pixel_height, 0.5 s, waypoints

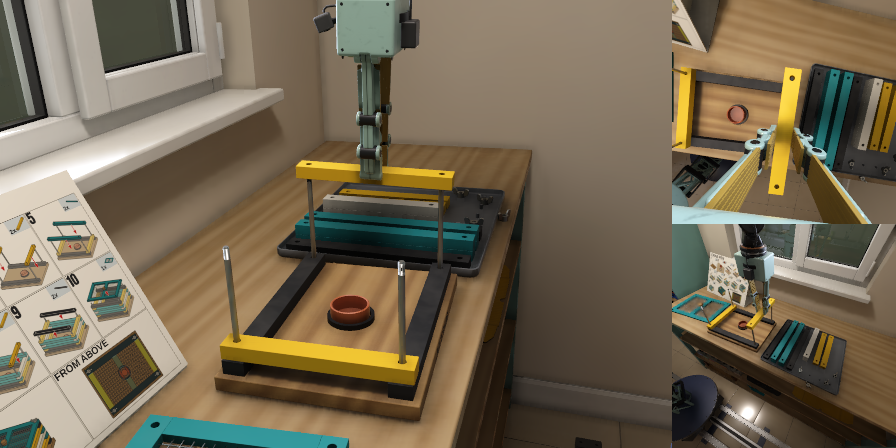R 46 274 952, -3 100 4, 29 -3 96, 29. Base. Camera 492, -2 37 93, 100 5 0

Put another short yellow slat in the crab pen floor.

R373165206499500499483 B500500500
